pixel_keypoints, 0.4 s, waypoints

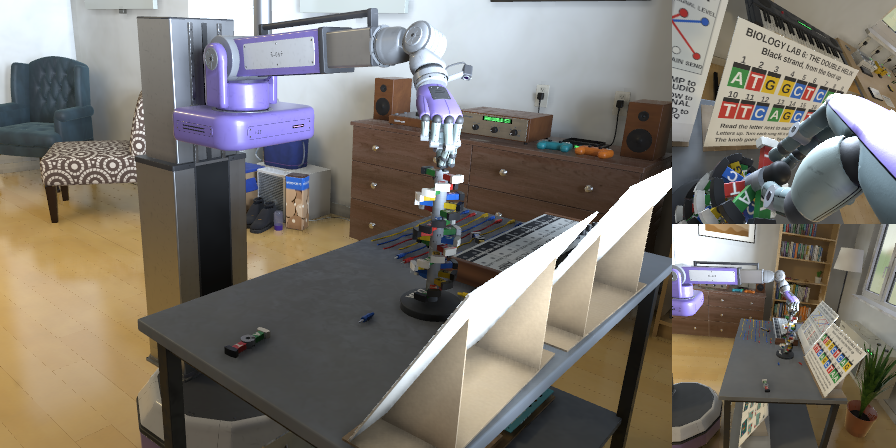R 199 -121 1104, -2 95 31, 19 31 -93, 19, tips 15 28 122, 24 61 123, 6 63 124, -8 31 76, -18 32 67. Base. Camera 525, 3 -95 -31

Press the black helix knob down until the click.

R612299500601394510613404489t500489500i500515500m500515499r500500500l500500502 B500500500
